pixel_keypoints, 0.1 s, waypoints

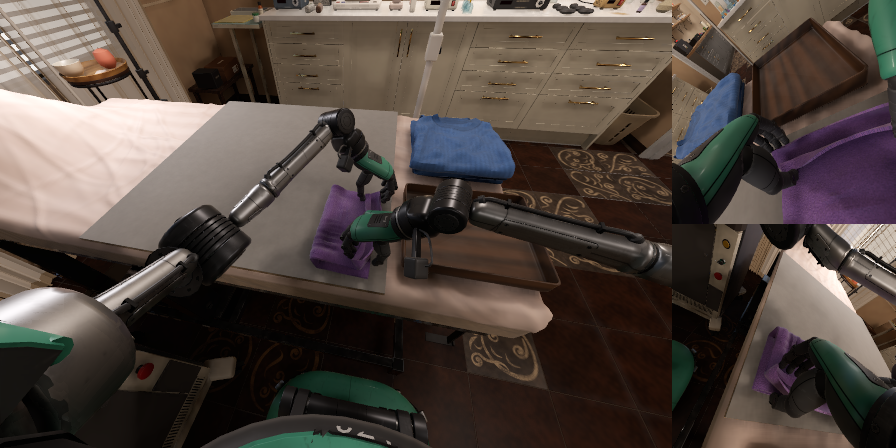R 60 71 488, 0 62 79, -91 -33 26, 40, tips 15 20 125, 21 74 126, 4 74 126, -13 75 121, -28 77 110. L 101 -72 603, -1 63 78, -100 -2 0, 40, tips 15 -19 124, 21 -74 125, 4 -74 125, -13 -75 122, -28 -77 109. Base. Head 10 42. Camera 1249, -3 -62 -78

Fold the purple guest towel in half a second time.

R532496499539556498511539501t500498500i500500500m500500500r500500500l500500500 L543403498522459498547459498t500502500i500498500m500498500r500499500l501498500 E503500
